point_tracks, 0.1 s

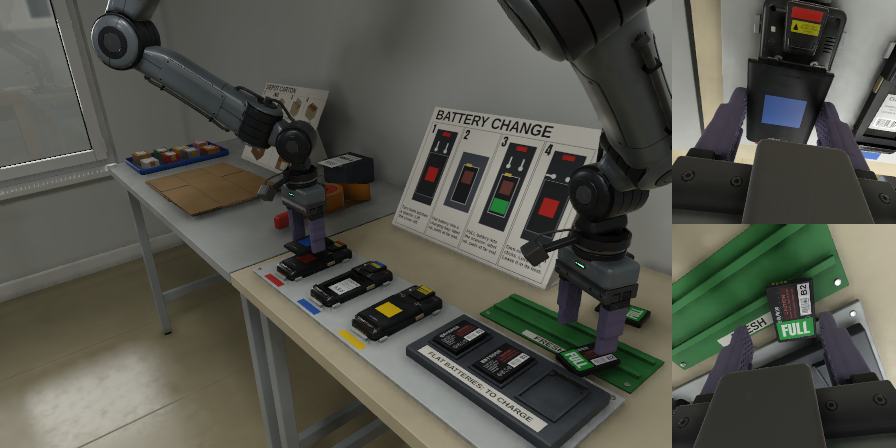R 351 147 694, 8 91 40, 27 37 -89, 64. L -58 33 1025, 8 91 40, 57 28 -77, 66. Base. Camera 489, -8 -92 -40
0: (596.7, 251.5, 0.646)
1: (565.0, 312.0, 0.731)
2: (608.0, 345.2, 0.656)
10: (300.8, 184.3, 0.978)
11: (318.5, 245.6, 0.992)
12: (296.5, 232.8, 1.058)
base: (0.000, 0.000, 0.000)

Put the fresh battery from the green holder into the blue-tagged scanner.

0: (598.7, 254.9, 0.643)
1: (566.8, 315.2, 0.728)
2: (610.0, 348.9, 0.654)
10: (300.8, 184.2, 0.978)
11: (317.1, 244.8, 0.996)
12: (297.7, 233.5, 1.054)
